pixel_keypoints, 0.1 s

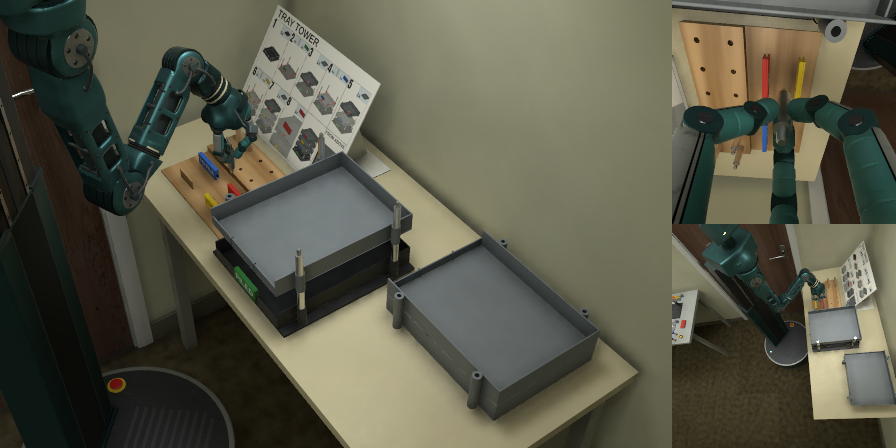R -221 -148 1843, -1 69 72, -99 11 -12, 9, tips 0 -13 151, 10 6 152, -12 7 152. Base. Camera 1363, 0 -73 -68

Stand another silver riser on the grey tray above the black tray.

R387339477397409476387409477t500511494i484491490m516491490 B500500500
